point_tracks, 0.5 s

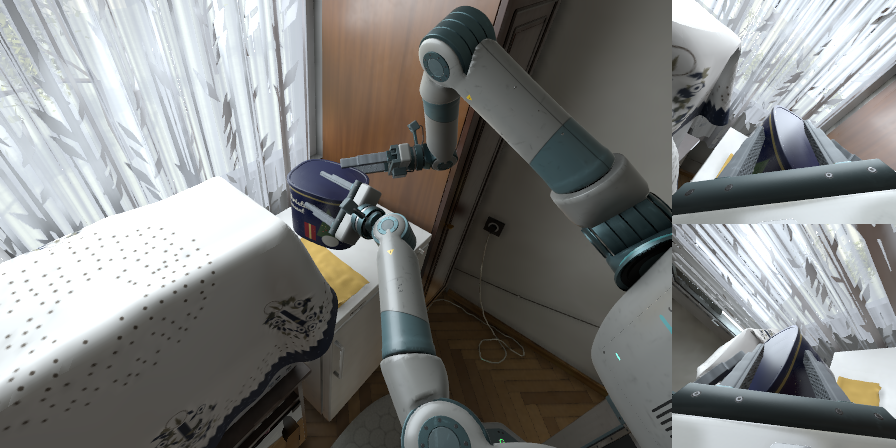R 27 -152 900, -99 13 5, 7 10 99, 73. L -43 -80 813, -60 -40 70, 46 -88 -12, 73. Camera 1731, 2 -74 -67
0: (389.1, 160.5, 0.893)
1: (344.1, 161.9, 0.853)
2: (345.5, 171.2, 0.946)
10: (348.1, 208.5, 0.729)
11: (326.2, 173.2, 0.807)
12: (309.0, 207.0, 0.818)

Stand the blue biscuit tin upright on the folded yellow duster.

0: (383.9, 188.0, 0.950)
1: (342.1, 190.5, 0.907)
2: (342.6, 197.3, 0.998)
10: (348.9, 236.0, 0.792)
11: (329.9, 200.1, 0.870)
12: (314.0, 230.3, 0.884)
